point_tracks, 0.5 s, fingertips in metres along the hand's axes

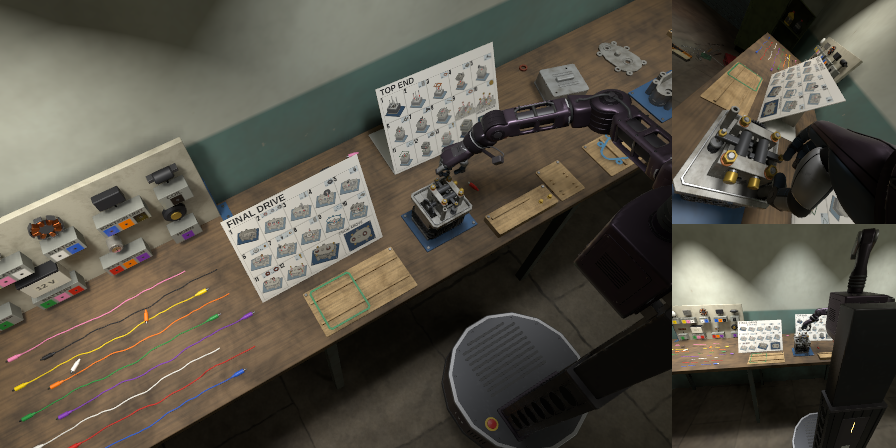R 327 -141 1433, 5 48 88, -98 18 -4, 9, tips 14 24 90, 15 55 91, 6 37 62, -8 34 56, -18 33 50. Base. Camera 1407, -5 -48 -88
0: (455.6, 148.2, 1.327)
1: (454.0, 172.8, 1.433)
2: (444.0, 174.5, 1.432)
3 thumb: (0.014, 0.024, 0.090)
4 index: (0.015, 0.055, 0.091)
5 middle: (0.006, 0.037, 0.062)
6 ring: (-0.008, 0.034, 0.056)
7 little: (-0.018, 0.033, 0.050)
base: (0.000, 0.000, 0.000)

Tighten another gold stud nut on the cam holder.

0: (454.6, 150.9, 1.336)
1: (452.5, 174.0, 1.444)
2: (443.6, 178.1, 1.439)
3 thumb: (0.014, 0.023, 0.090)
4 index: (0.014, 0.055, 0.091)
7 little: (-0.018, 0.032, 0.050)
